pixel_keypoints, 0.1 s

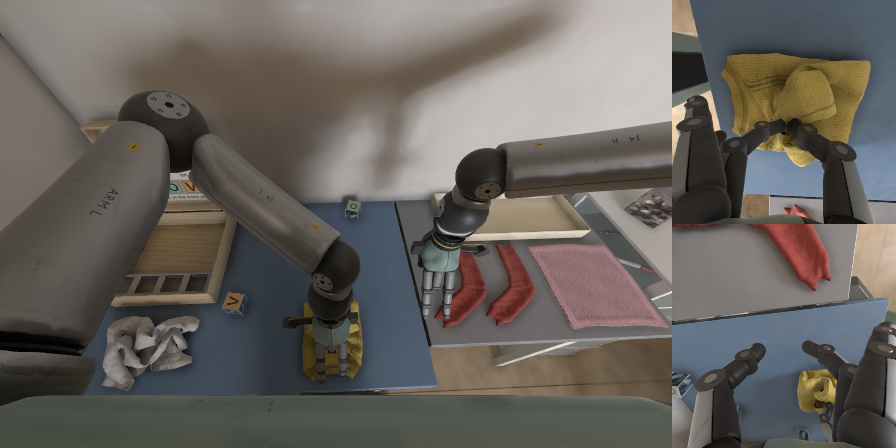R 216 121 611, 0 62 79, 0 79 -62, 42, tips 0 -31 145, 23 99 132, 0 29 146, -23 101 131. L -10 264 599, 0 62 78, -2 -78 62, 0, tips 0 13 144, 23 -89 140, 0 -5 143, -23 -78 145. Base. Head 0 52. Camera 1508, 0 -61 -79

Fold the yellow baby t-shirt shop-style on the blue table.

R603532500584558497590588504t500501500i500503497m500500500r500502498 L494642495495660497495673497t500491496i500500499m500510496r500500500 B500500500 E500500
